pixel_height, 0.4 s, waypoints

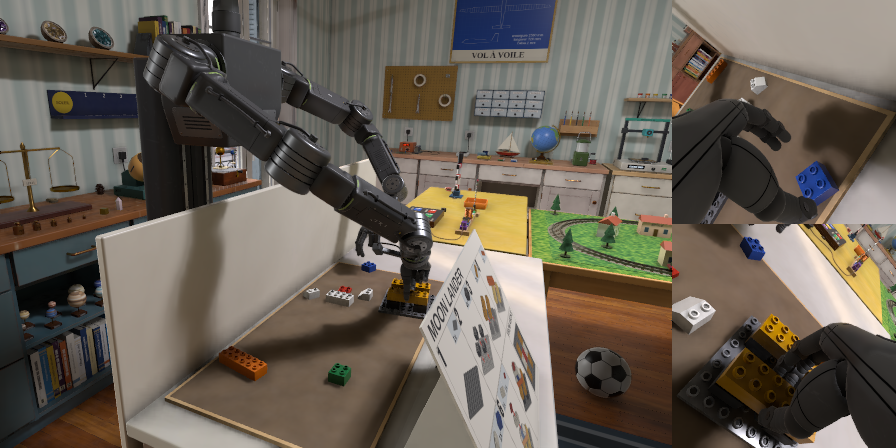R 187 426 932, 0 100 -1, 28 1 96, 26, tips 12 17 105, 20 55 105, 4 55 105, -9 35 47, -18 35 43. L 110 409 1185, 0 100 0, 69 0 73, 56, tips 12 -5 104, 20 -73 105, 6 -73 105, -9 -33 56, -18 -33 50. Base. Camera 481, 1 27 96, 100 -3 0

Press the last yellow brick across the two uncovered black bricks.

R406294047500500500485t504536485i497481493m500483492r500500500l501499501 L367249072500500500501t500500500i500500500m500500500r500500500l500500500 B500500500
